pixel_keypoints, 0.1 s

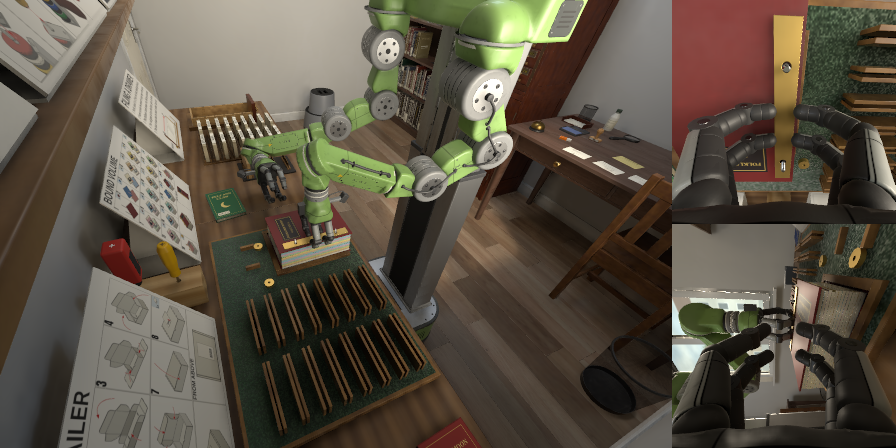R -179 -97 936, 46 66 -60, -15 72 68, 26, tips 18 -21 146, 18 21 146, -18 21 147, -18 -21 147. L -55 42 859, -4 76 65, 41 61 -68, 16, tips 18 17 130, 18 -16 131, -18 -16 130, -18 16 131. Base. Camera 695, 5 -75 -66

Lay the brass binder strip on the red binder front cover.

R421414461441446488436464496t500495500i500506500m500506500r500495500 L480470499482529496476513503t500502500i500499500m500499500r500501500 B500500500
